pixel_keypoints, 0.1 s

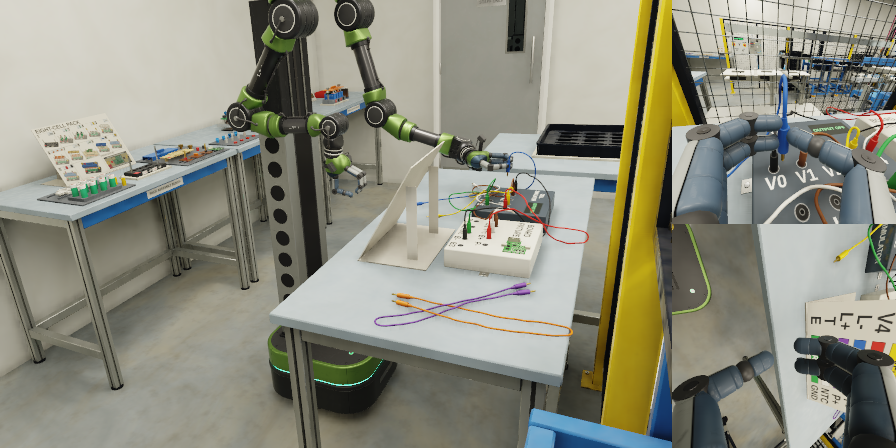R 66 -96 1742, 54 84 6, 71 -42 -57, 19, tips 0 -18 129, 12 18 131, -12 17 131. L 581 -194 1771, 76 26 -59, -65 35 -68, 5, tips 0 11 127, 12 -10 130, -12 -11 130. Base. Camera 1505, -7 -93 -36

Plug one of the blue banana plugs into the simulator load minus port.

R499409500516458498522452502t500499500i500500500m500500500 L639407502670418504673416500t500494497i500505497m500506497 B500500500
